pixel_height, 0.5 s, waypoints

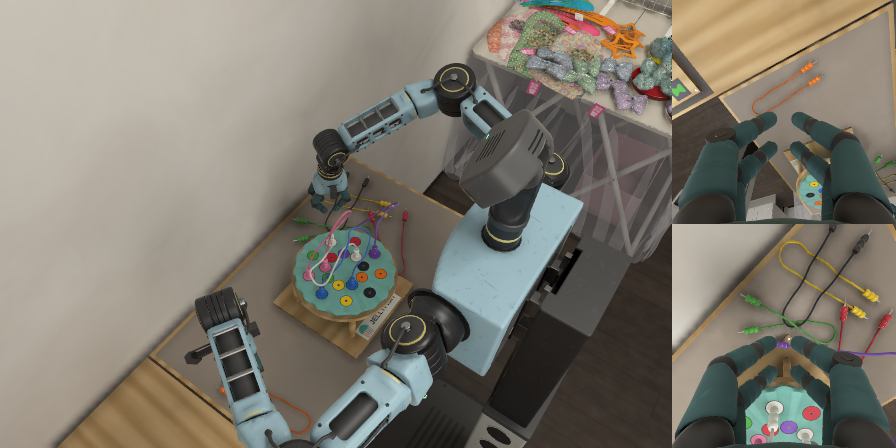R -13 1209 1010, -3 99 12, 98 0 22, 14, tips 19 -15 131, 19 15 131, -19 15 131, -19 -15 131. L -176 1127 528, 8 100 4, -45 0 89, 14, tips 19 15 131, 19 -15 131, -19 -15 131, -19 15 131. Base. Camera 1360, 0 79 61, 100 0 0

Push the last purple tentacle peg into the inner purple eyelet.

R330212110478442516500m500501500r500500500 Lt500500499i500500500m500500500r500500500 B500500500
